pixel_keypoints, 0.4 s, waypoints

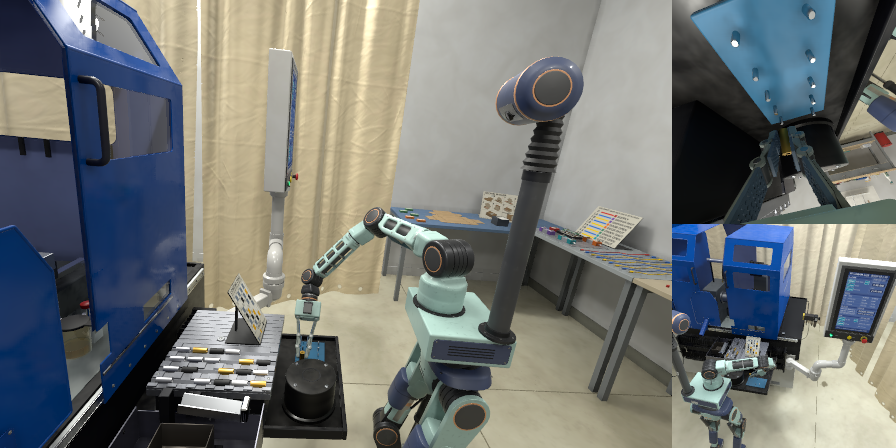R -119 461 1195, -8 86 -50, 99 10 1, 17. Base. Camera 1514, 9 -96 -26

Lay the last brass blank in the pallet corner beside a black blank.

R469606434462658453467659459 B500500500
